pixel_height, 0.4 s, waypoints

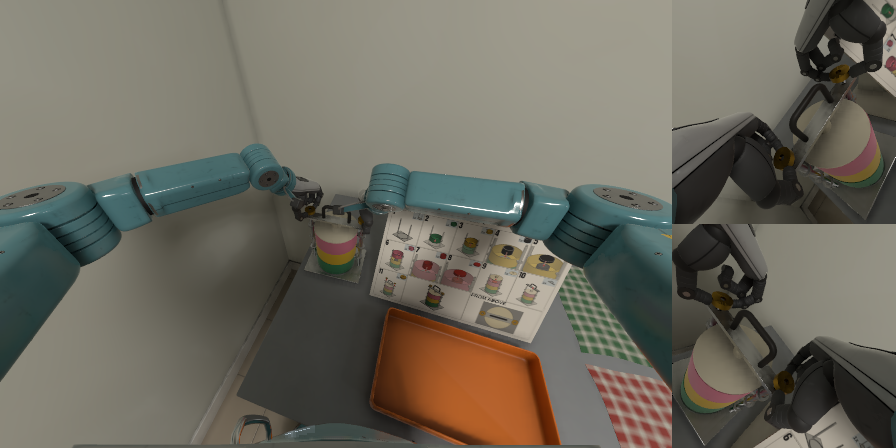R 76 429 415, 0 100 0, 2 0 100, 14, tips 18 27 107, 17 65 108, 6 45 64. L -74 432 459, 0 100 0, -56 0 -83, 13, tips 18 -27 107, 17 -65 108, 6 -45 64. Base. Head 0 46. Camera 629, 0 72 69, 100 0 0

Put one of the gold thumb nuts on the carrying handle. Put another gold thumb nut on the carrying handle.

R363223199500500500496t500502499i501496498m500500500 L309212197500500500487t500498499i501505498m500500500 B500500500 E501500
